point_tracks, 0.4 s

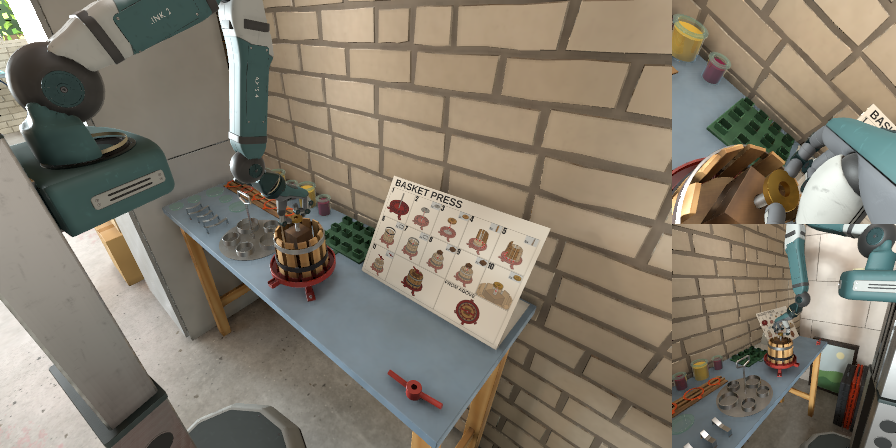R -107 -8 962, 7 83 55, 75 -40 52, 18, tips 17 23 107, 17 69 108, 6 44 64. Base. Camera 1535, -7 -83 -55
0: (290.0, 181.0, 0.896)
1: (290.5, 223.1, 0.952)
2: (301.7, 217.5, 0.972)
3: (0.017, 0.023, 0.107)
4: (0.017, 0.069, 0.108)
5: (0.006, 0.044, 0.064)
base: (0.000, 0.000, 0.000)

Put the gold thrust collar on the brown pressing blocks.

0: (289.4, 182.4, 0.899)
1: (291.2, 223.9, 0.956)
2: (301.2, 218.6, 0.974)
3: (0.017, 0.025, 0.105)
4: (0.017, 0.065, 0.106)
